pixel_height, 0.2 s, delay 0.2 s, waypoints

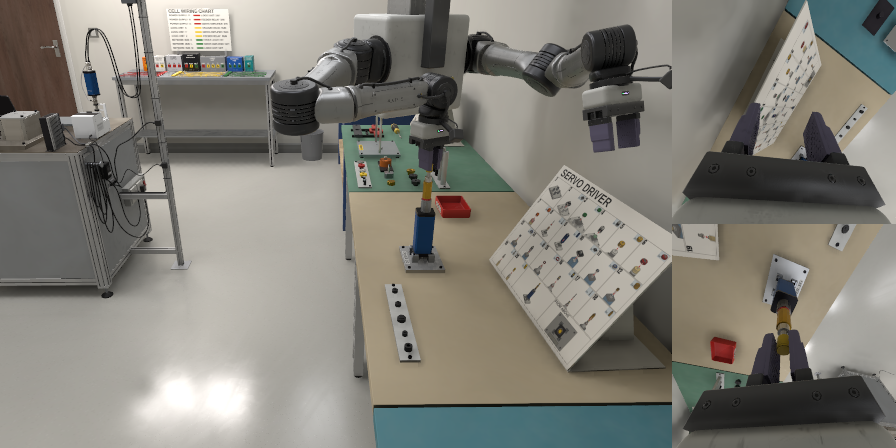R 228 364 1123, 0 100 0, -86 0 -51, 15. L 524 245 882, 16 93 -32, -92 2 -40, 55. Base. Camera 633, 0 42 91, 100 0 0

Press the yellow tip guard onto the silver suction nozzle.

R428169251500502500485 L615142388501499501500 B500500500
